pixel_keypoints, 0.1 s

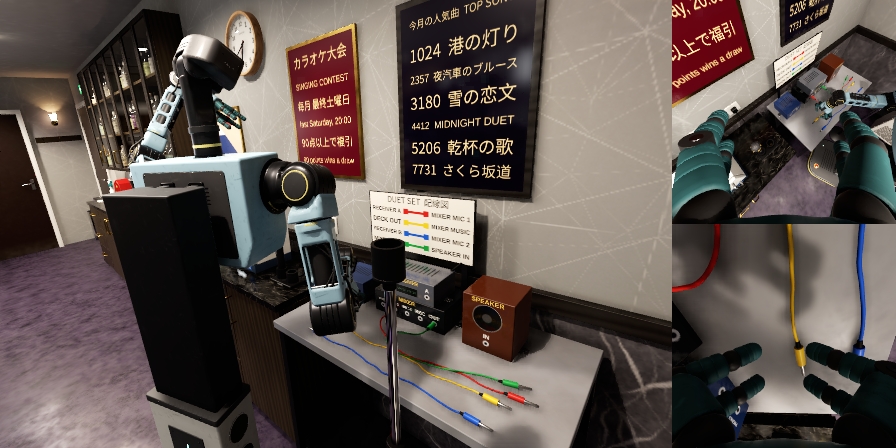R 35 296 1123, 8 88 48, -82 33 -46, 38, tips 19 -27 112, 19 27 112, -19 27 112, -19 -27 112. L -360 -366 1209, 81 57 18, 1 28 -96, 112, tips 19 66 131, 19 -66 131, -19 -66 131, -19 66 131. Base. Camera 651, -8 -96 -28

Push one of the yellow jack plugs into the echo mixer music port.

R502586520509630502499640499t500500501i500500500m500500500r500500500 L370315501 B500500500
